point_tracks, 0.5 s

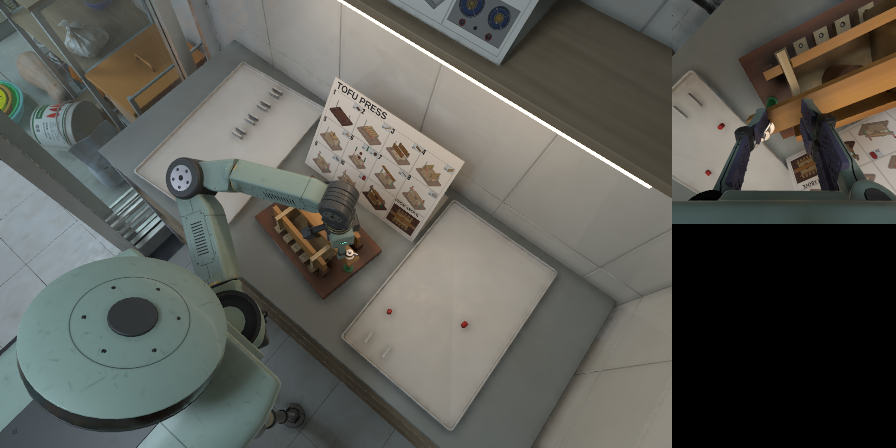R 6 52 1118, 0 39 92, -26 -89 38, 42. Base. Camera 1212, 1 -39 -92
0: (337.5, 225.3, 1.007)
1: (340.5, 254.7, 1.106)
2: (334.0, 232.5, 1.130)
base: (0.000, 0.000, 0.000)

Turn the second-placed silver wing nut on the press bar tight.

0: (352.6, 218.6, 1.014)
1: (357.9, 246.3, 1.116)
2: (343.0, 228.4, 1.134)
